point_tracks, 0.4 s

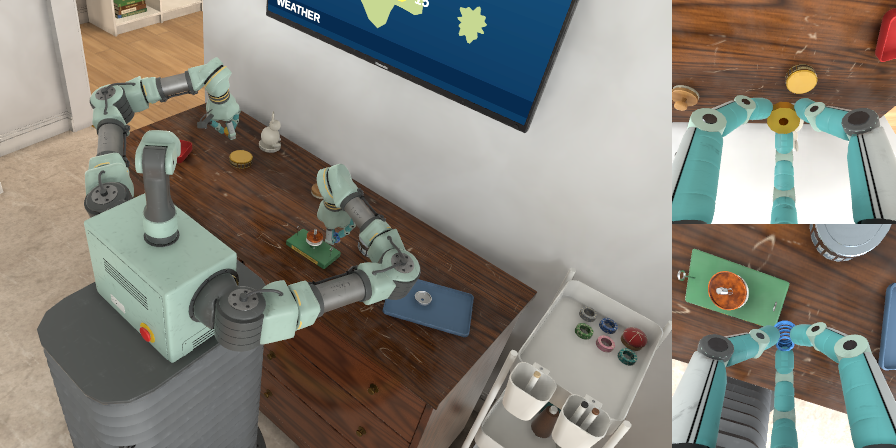R -2 28 1636, 0 55 84, 63 65 -43, 13, tips 0 -13 146, 13 8 146, -12 8 146. L -329 -287 1805, 1 49 87, -100 -6 4, 24, tips 0 19 147, 17 -10 146, -18 -10 147. Base. Camera 1216, 12 -75 -65
0: (334.2, 208.5, 1.536)
1: (330.6, 229.3, 1.643)
2: (338.1, 237.0, 1.629)
3: (0.000, -0.013, 0.146)
4: (0.013, 0.008, 0.146)
5: (-0.012, 0.008, 0.146)
10: (220.6, 102.8, 1.700)
11: (220.3, 128.6, 1.806)
12: (234.5, 129.3, 1.804)
13: (0.000, 0.019, 0.147)
14: (0.017, -0.010, 0.146)
15: (-0.018, -0.010, 0.147)
base: (0.000, 0.000, 0.000)

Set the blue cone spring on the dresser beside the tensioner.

0: (345.6, 230.3, 1.570)
1: (338.7, 258.7, 1.658)
2: (343.3, 263.0, 1.648)
3: (0.000, -0.007, 0.144)
4: (0.006, 0.004, 0.143)
5: (-0.006, 0.004, 0.143)
10: (220.5, 102.6, 1.700)
11: (222.7, 128.5, 1.805)
12: (231.9, 129.0, 1.804)
13: (0.000, 0.009, 0.143)
14: (0.007, -0.003, 0.141)
15: (-0.006, -0.002, 0.141)
